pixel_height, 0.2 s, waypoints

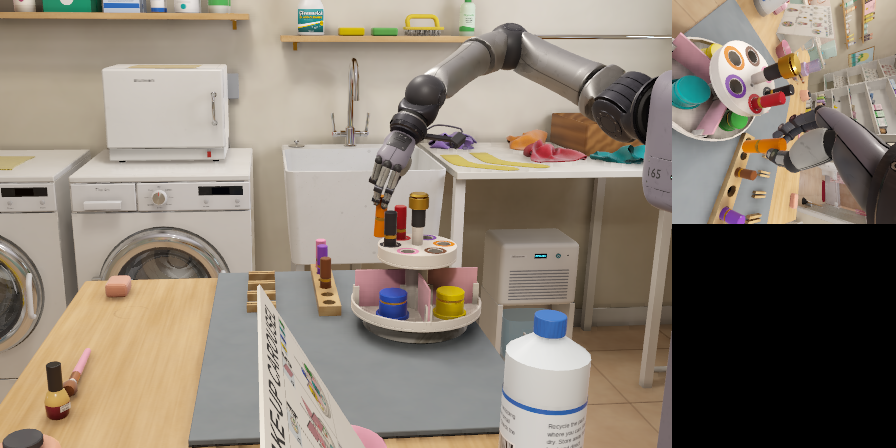R 83 288 1251, -30 95 9, -33 -1 -94, 13, tips 13 27 104, 20 52 105, 5 53 105, -8 36 47. Base. Camera 486, 0 26 97, 100 -1 0

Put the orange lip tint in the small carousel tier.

R413179236500492499487t501509498i499495499m500496499r500500500 B500500500
